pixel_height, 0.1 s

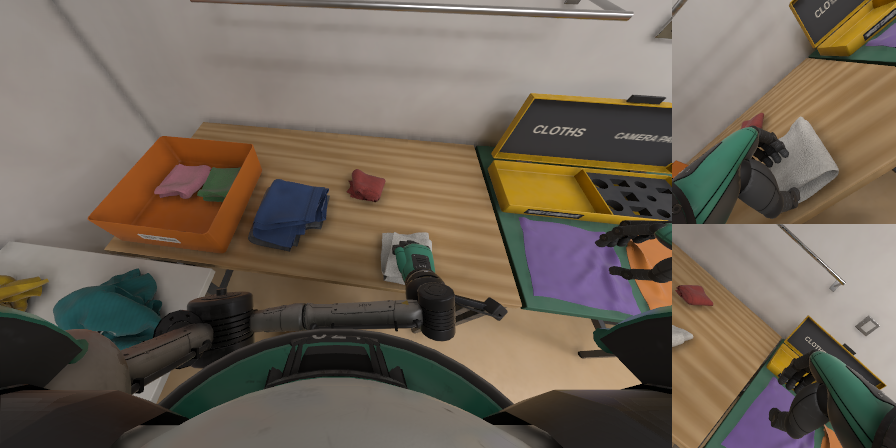R 505 374 173, 0 97 25, 0 -25 97, 35, tips 15 22 124, 21 72 126, 4 72 125, -12 72 122, -28 74 109. L 183 520 206, 2 98 18, -16 18 -97, 44, tips 15 -17 124, 21 -77 125, 4 -76 125, -13 -77 122, -28 -79 110. Base. Head 0 54. Camera 572, 0 84 54, 100 0 0

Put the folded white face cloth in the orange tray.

R613255198500500500501t500500500m500501500r500500500l499499500 L410269047501501500500t500500500i500500500m500500500r500500500l500500500 B500500500
